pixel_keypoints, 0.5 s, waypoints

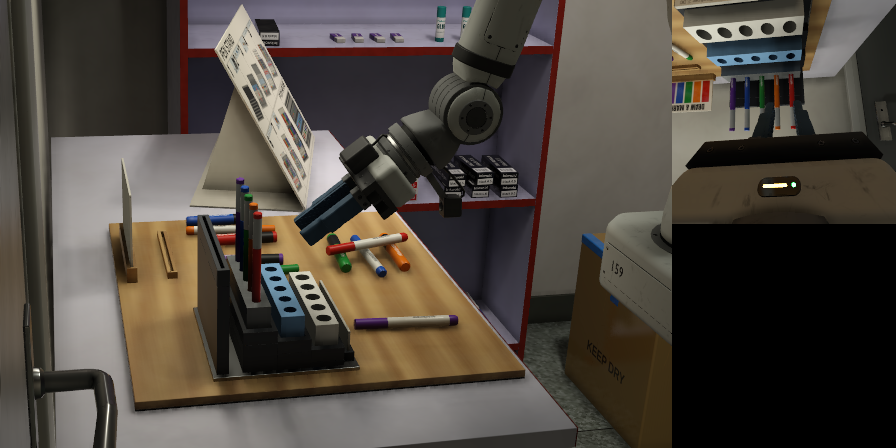R -30 3 1259, -79 61 6, 23 39 -89, 27. Base. Camera 630, 4 -93 -36

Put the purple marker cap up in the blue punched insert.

R551419531510538555518565553 B500500500
